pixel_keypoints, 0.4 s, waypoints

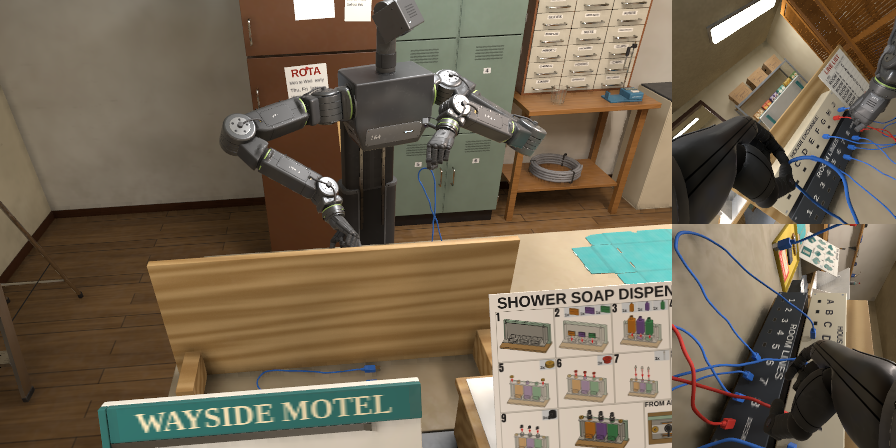R 18 96 1384, -24 95 -20, 93 17 -32, 16, tips 14 20 91, 14 59 92, 6 37 62, -8 34 56, -18 33 50. L 260 -145 1378, -12 98 17, 44 -10 89, 0, tips 14 -35 92, 16 -44 92, 5 -38 53, -9 -36 47, -18 -35 42. Base. Camera 1019, -4 -84 -54

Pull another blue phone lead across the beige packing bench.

R516489500500549500512553500t500500500i500500500m500500500r500500499l500500500 L596343488591410488590410487t504479483i505520483m500500500r500500500l501501500 B500501500
